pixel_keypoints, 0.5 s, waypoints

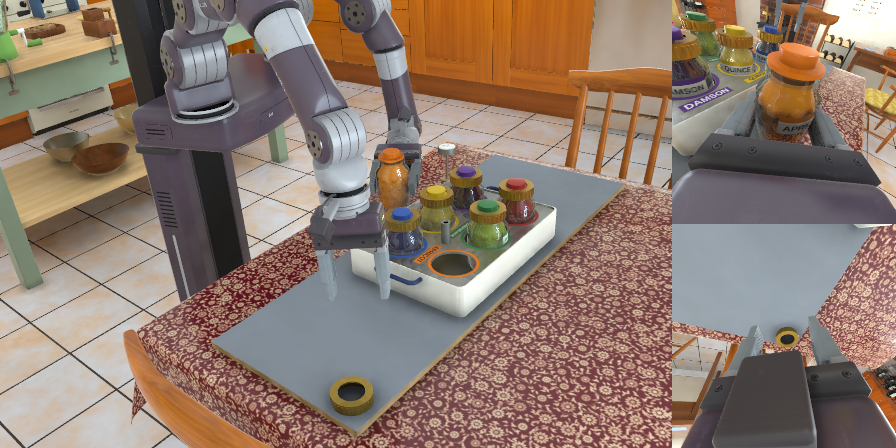R 31 92 937, 14 92 38, 97 -6 -23, 67. L 114 -77 1322, -19 63 -75, -97 -1 23, 69. Base. Camera 660, -10 -87 -48

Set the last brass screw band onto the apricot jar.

R500570424477703406545685437 L562393500537440499574440501 B500500500
